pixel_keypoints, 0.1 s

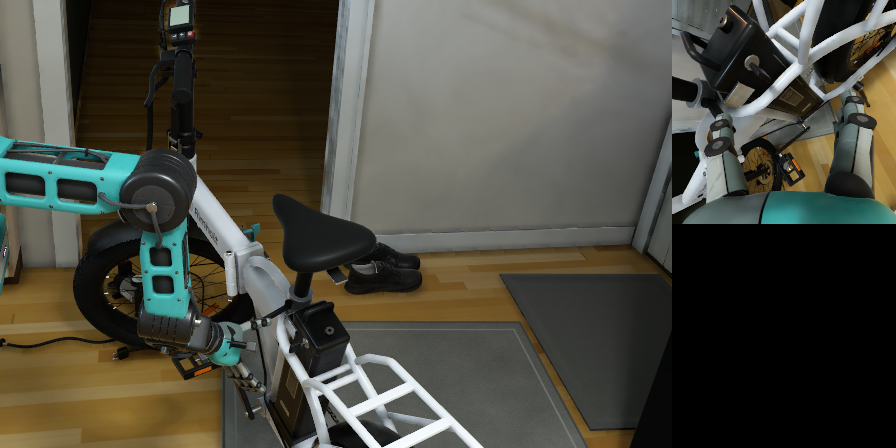R -146 248 1523, 60 33 73, -17 94 -29, 106, tips 0 -64 122, 19 63 123, 0 63 123, -19 63 124. Camera 1612, 9 -87 -48

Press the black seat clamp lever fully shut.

R380669510431642509417739509t500500500i500500500m500500500r500500500
